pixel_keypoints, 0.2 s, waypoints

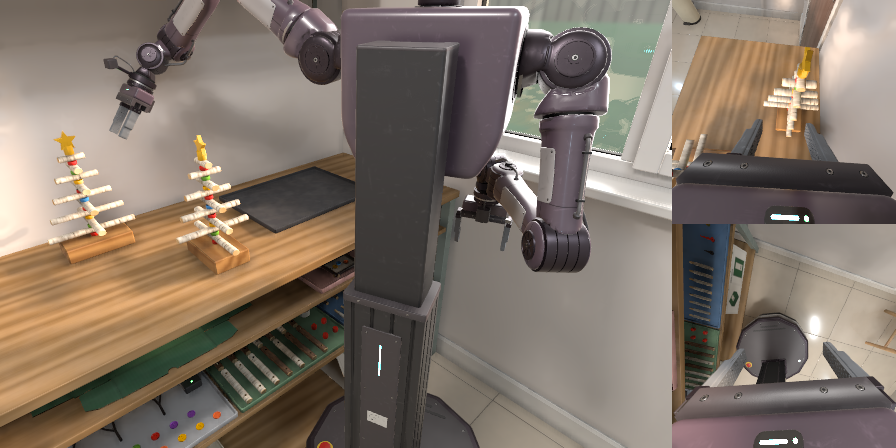R 393 46 1152, 1 89 46, 90 19 -39, 110. L -568 -244 1105, -43 90 2, -68 -34 65, 60. Base. Camera 611, -1 -88 -47

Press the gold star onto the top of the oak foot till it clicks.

R648464500 L325297511301354511313363511 B500500500
